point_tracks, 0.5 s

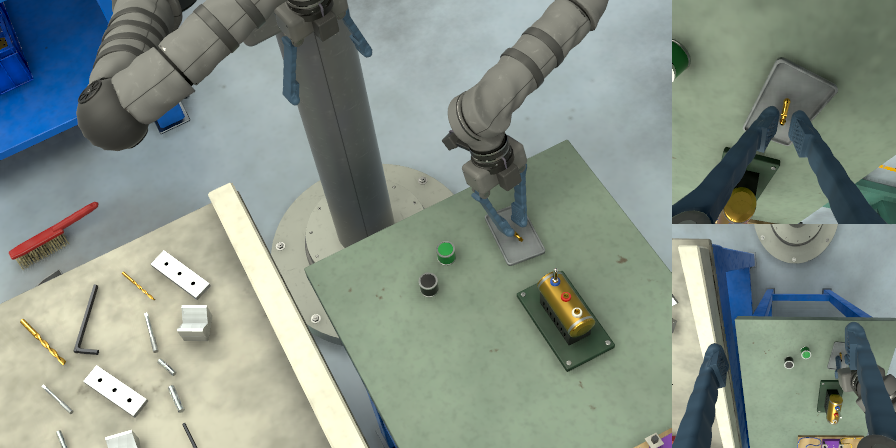R -13 -238 1607, 16 52 84, 81 -56 19, 124. L 303 -2 1777, 32 68 66, 80 -57 20, 12. Camera 1575, -16 -52 -84
0: (312.7, 17.0, 1.507)
1: (288.7, 94.8, 1.594)
2: (363.6, 45.6, 1.621)
10: (496.2, 172.0, 1.698)
11: (518.3, 216.3, 1.780)
12: (504.0, 227.0, 1.774)

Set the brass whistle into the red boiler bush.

10: (496.1, 175.7, 1.708)
11: (518.0, 219.7, 1.791)
12: (503.8, 230.2, 1.784)
